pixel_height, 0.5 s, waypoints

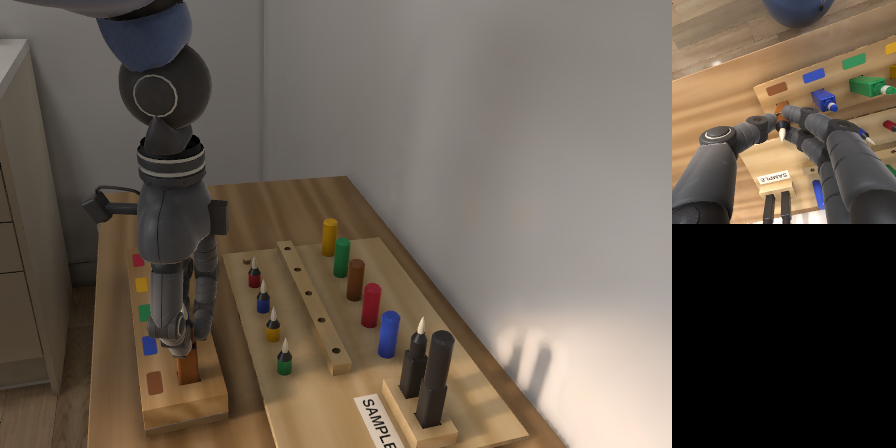R -137 405 497, 0 100 0, 4 0 100, 4, tips 0 -19 177, 15 6 175, -15 7 176. Camera 517, 3 47 88, 100 -6 0

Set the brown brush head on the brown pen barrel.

R183326112500604500496t500510496i500493496m500491496
